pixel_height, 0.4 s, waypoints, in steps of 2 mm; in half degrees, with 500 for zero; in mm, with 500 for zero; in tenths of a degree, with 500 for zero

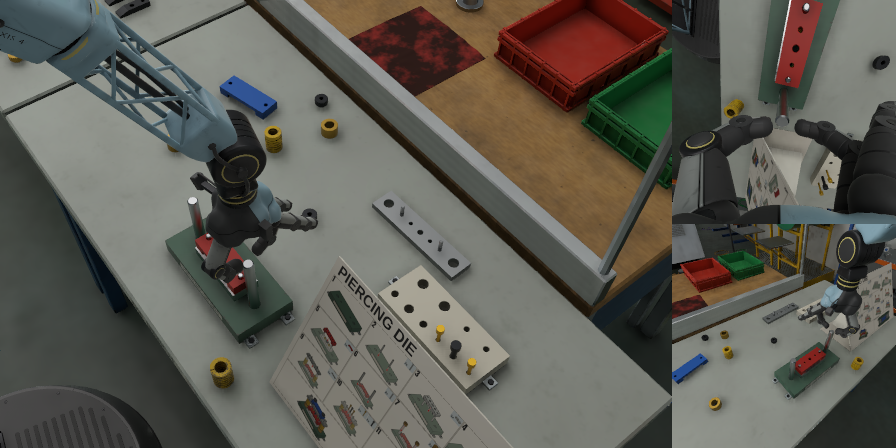R -144 1091 732, 0 100 0, 68 0 73, 26, tips 0 -26 158, 30 121 160, 0 24 160, -30 123 159. Base. Camera 2118, 0 80 59, 100 0 0

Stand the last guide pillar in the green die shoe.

R247259512500500500489t500505500i500503497m500495500r500502498
